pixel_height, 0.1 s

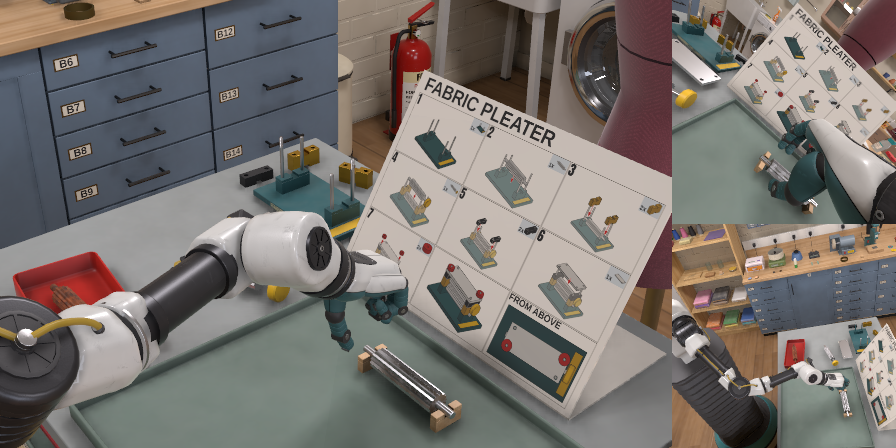R 30 699 913, 10 99 11, 67 -15 73, 46, tips 14 17 124, 24 77 125, 6 77 125, -10 40 66, -21 39 60. Base. Camera 786, 0 52 85, 100 0 0

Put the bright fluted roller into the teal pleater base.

R393341078501514498501t500500500r500500500l500500500 B500500500
